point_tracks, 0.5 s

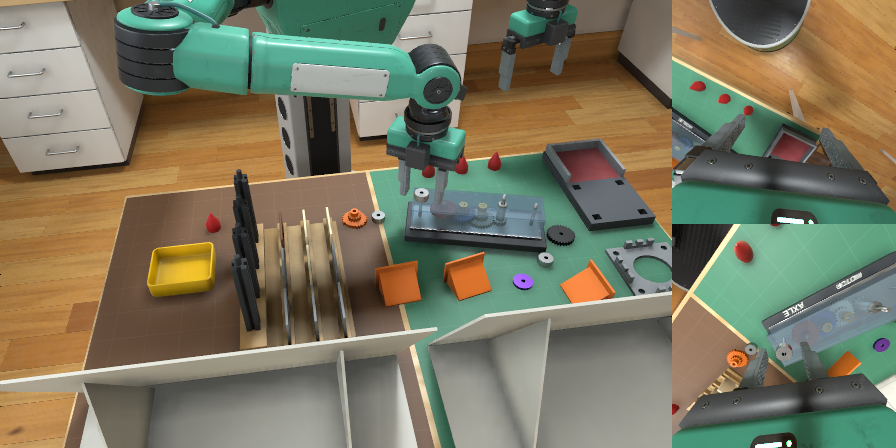R 142 -54 921, 4 73 68, 89 28 -36, 48. L 362 -277 1034, 4 73 68, 90 -32 29, 110. Camera 673, -5 -73 -68
0: (425.6, 128.9, 0.839)
1: (401.4, 185.1, 0.933)
2: (440.5, 195.7, 0.909)
10: (543.9, 9.8, 0.952)
11: (557.8, 65.3, 1.052)
12: (501.6, 82.6, 1.015)

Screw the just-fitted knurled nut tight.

0: (425.3, 129.2, 0.840)
1: (405.6, 199.4, 0.907)
2: (435.2, 182.1, 0.936)
10: (543.9, 9.9, 0.952)
11: (557.8, 65.4, 1.053)
12: (501.7, 82.7, 1.015)
